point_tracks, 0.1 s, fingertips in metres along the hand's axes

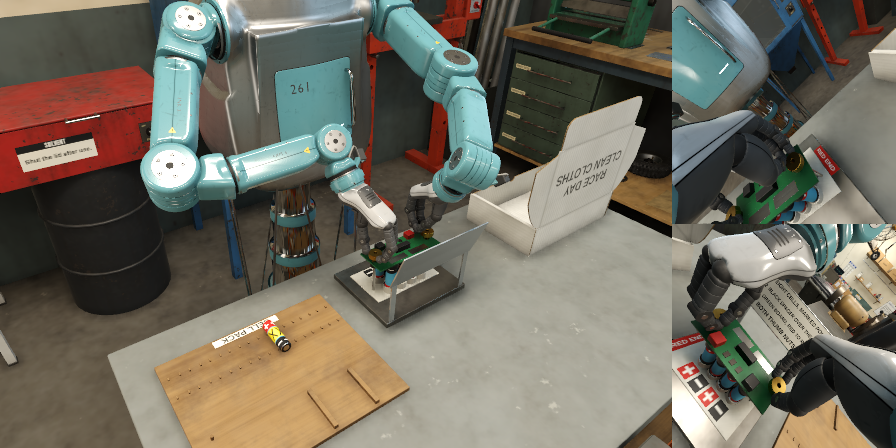R 77 52 969, 1 83 55, 73 37 -58, 18, tips 9 30 124, 26 61 126, 7 64 126. L 183 10 1032, -2 83 56, 56 47 -69, 0, tips 6 -52 116, 24 -62 125, 6 -59 124. Base. Camera 1557, 0 -83 -55
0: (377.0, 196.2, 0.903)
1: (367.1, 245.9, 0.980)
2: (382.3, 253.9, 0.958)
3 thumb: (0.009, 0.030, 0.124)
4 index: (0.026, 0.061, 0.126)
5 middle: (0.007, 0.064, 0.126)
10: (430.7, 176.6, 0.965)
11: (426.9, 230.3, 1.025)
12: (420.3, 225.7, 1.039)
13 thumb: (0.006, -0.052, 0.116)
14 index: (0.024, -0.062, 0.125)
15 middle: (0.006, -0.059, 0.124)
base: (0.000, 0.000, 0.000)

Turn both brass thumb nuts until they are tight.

0: (377.4, 196.9, 0.902)
1: (366.7, 246.3, 0.980)
2: (382.5, 254.8, 0.957)
3 thumb: (0.011, 0.030, 0.124)
4 index: (0.026, 0.063, 0.126)
5 middle: (0.007, 0.066, 0.125)
10: (433.5, 177.2, 0.966)
11: (435.5, 234.3, 1.015)
12: (418.9, 223.1, 1.049)
13 thumb: (0.009, -0.023, 0.124)
14 index: (0.023, -0.070, 0.125)
15 middle: (0.006, -0.070, 0.125)
